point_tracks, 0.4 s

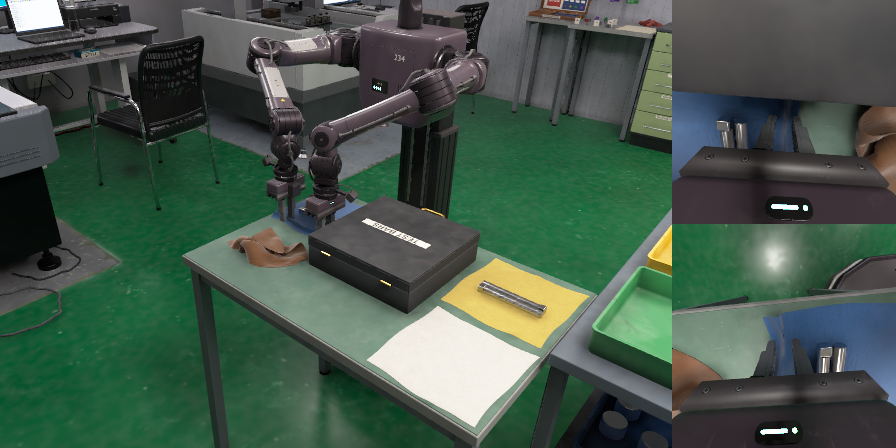R -144 -26 1667, -1 88 48, 68 -34 65, 22. L -29 28 1571, -2 88 48, -67 35 -65, 22. Base. Camera 797, 1 -88 -48
0: (284.9, 176.9, 1.609)
1: (280.7, 216.7, 1.653)
2: (291.3, 211.9, 1.680)
10: (324.8, 194.2, 1.514)
11: (319.2, 235.9, 1.558)
12: (329.7, 230.5, 1.585)
base: (0.000, 0.000, 0.000)

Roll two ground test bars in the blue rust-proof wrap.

0: (286.2, 177.0, 1.613)
1: (283.5, 216.0, 1.661)
2: (291.3, 212.4, 1.681)
10: (326.2, 194.2, 1.518)
11: (322.1, 235.1, 1.565)
12: (329.8, 231.0, 1.586)
